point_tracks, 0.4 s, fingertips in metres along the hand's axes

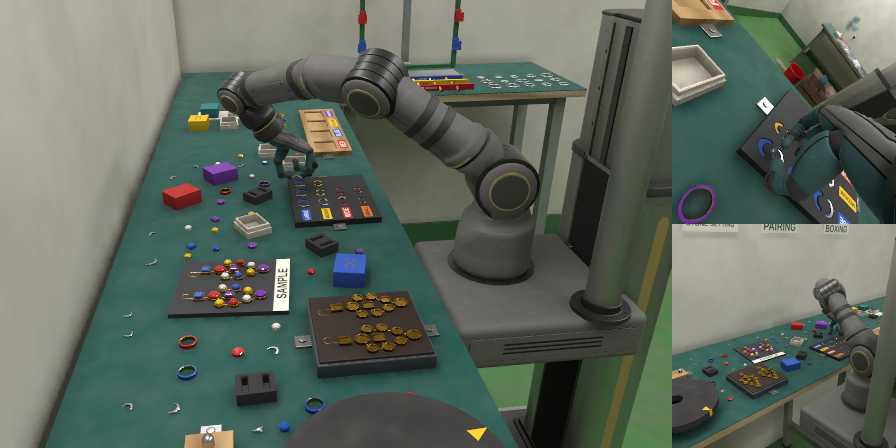R -80 -91 1266, 0 90 44, 99 -7 14, 8, tips 15 24 91, 15 52 92, 5 37 56. Base. Camera 504, 0 -90 -45
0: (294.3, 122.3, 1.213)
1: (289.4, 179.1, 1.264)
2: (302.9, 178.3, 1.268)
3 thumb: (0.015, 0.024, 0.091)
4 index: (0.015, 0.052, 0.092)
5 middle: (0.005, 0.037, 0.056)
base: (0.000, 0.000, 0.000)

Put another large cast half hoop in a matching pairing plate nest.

0: (296.6, 124.5, 1.225)
1: (293.6, 180.4, 1.278)
2: (303.2, 180.1, 1.279)
3 thumb: (0.015, 0.027, 0.089)
4 index: (0.015, 0.050, 0.091)
5 middle: (0.005, 0.037, 0.055)
